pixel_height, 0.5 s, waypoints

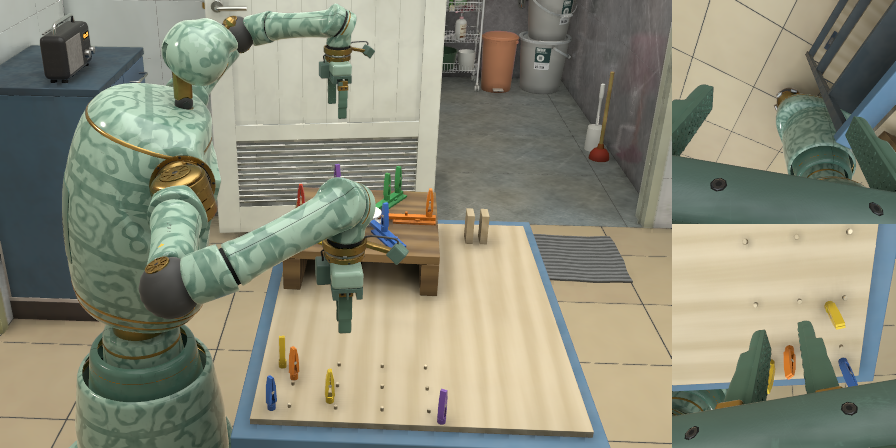R 17 730 1118, 0 100 2, 9 2 -100, 24. L 6 647 1972, -1 100 0, 22 0 -98, 110. Base. Camera 864, 0 44 90, 100 -1 0

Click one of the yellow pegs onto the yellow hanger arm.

R328359094499498500500 L336105217 B500500500
